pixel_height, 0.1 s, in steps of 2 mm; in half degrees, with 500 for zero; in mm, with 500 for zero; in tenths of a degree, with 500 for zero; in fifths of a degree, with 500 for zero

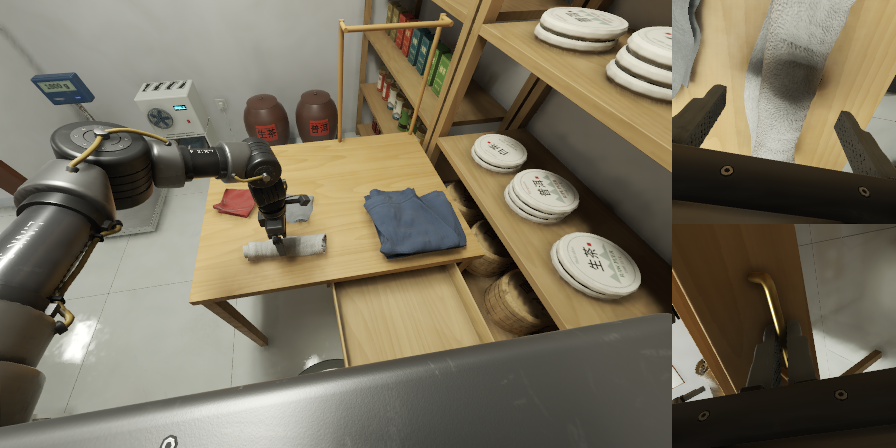R 250 791 22, -12 54 83, 9 84 -53, 8. L -163 630 404, 0 100 -1, 14 -1 -99, 101. Base. Head -9 54. Camera 1505, 0 81 58, 100 0 0

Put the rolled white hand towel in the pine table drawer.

R429392357499500501492 L283239426500500500501 B500500500 E499500
